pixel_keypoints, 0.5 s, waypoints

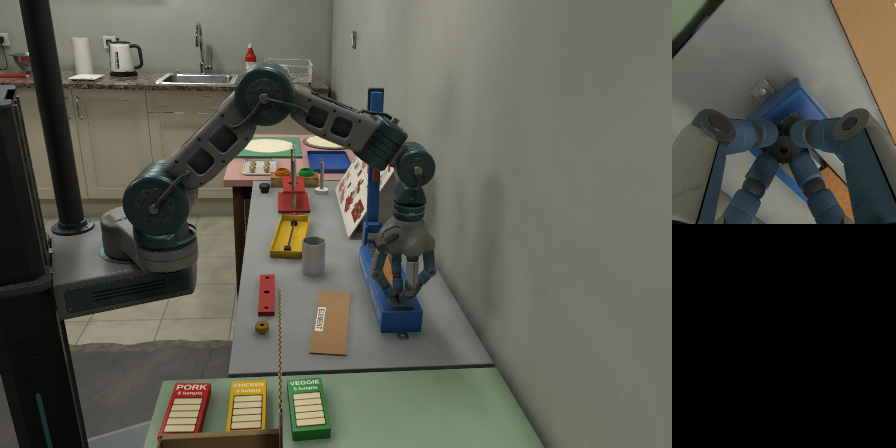R 131 132 1053, -3 92 39, -17 -38 91, 21, tips 0 -20 157, 20 0 157, 0 20 158, -20 0 157. Base. Camera 608, 3 -92 -39

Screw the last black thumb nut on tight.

R569514499559598510569593488t500513494i482500491m500480489r519500490 B500500500
